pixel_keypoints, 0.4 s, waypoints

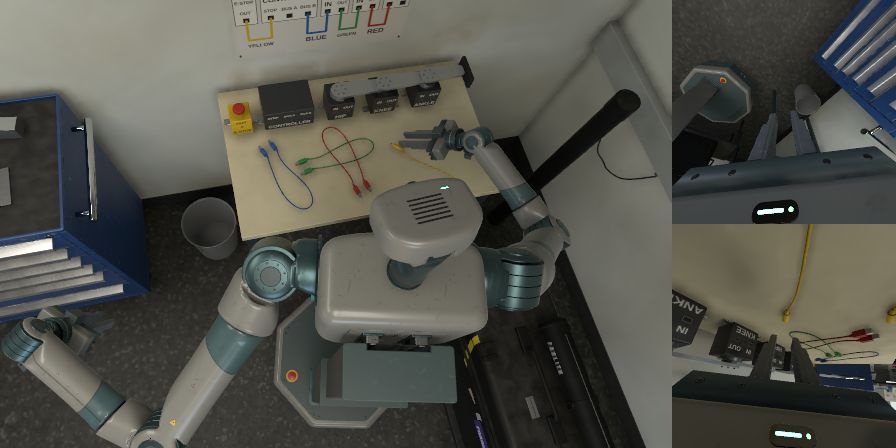R 231 -280 1538, -72 -13 68, -47 82 -34, 28. L -600 248 1196, 9 6 99, -85 -51 11, 25. Base. Camera 1395, 8 -35 -93

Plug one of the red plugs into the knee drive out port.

R591384537564375535559390536 L238653500 B500500500
